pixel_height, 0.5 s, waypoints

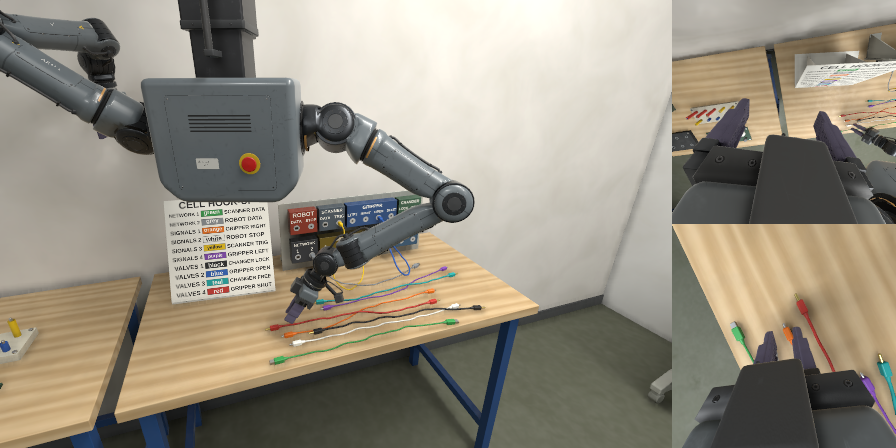R -135 630 841, -53 85 -1, -4 -1 100, 26. L -681 142 1105, 2 99 10, 100 -2 0, 94. Base. Camera 714, 0 38 93, 100 0 0

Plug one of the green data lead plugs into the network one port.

R280337074500463500500 L118133572 B500500500
